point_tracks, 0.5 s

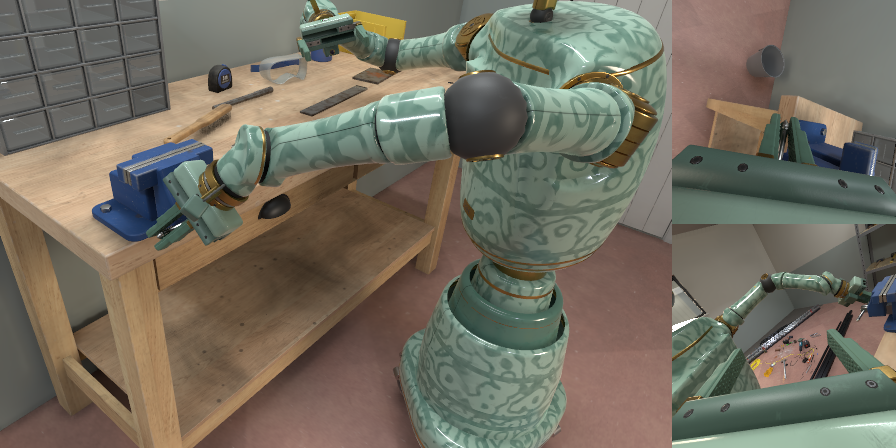R 1 -355 1012, 20 60 -78, -97 26 -5, 110. L -260 19 747, -77 52 37, -55 -83 3, 12. Camera 1359, 7 -84 -54
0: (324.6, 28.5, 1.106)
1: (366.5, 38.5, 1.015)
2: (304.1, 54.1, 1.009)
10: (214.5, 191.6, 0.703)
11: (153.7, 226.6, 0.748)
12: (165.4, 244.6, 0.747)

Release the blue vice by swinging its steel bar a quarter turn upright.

0: (324.6, 28.5, 1.105)
1: (366.5, 38.5, 1.015)
2: (304.1, 54.1, 1.009)
10: (216.1, 177.7, 0.694)
11: (156.8, 217.1, 0.740)
12: (162.6, 229.0, 0.736)
